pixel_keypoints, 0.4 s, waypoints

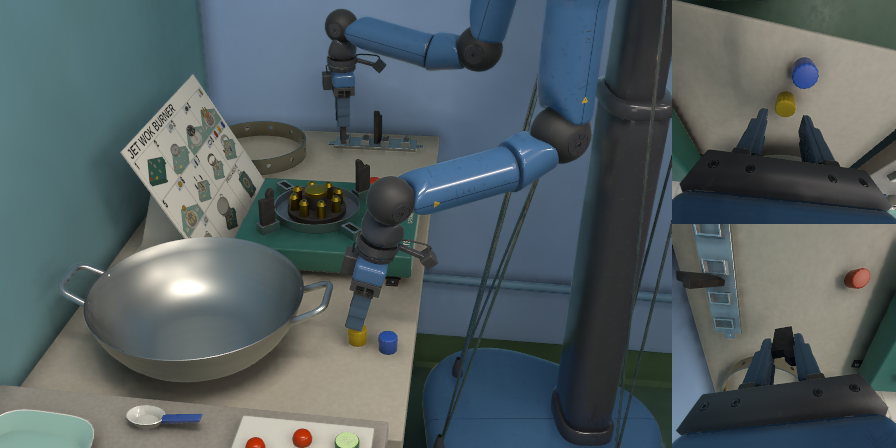R 16 -253 1963, 2 87 50, 10 49 -87, 30. L 36 149 1380, -22 83 51, -16 49 -86, 45. Base. Camera 866, -2 -87 -49

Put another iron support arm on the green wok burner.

R476288433475362428479367441 L537544500517648500523614500 B500500500
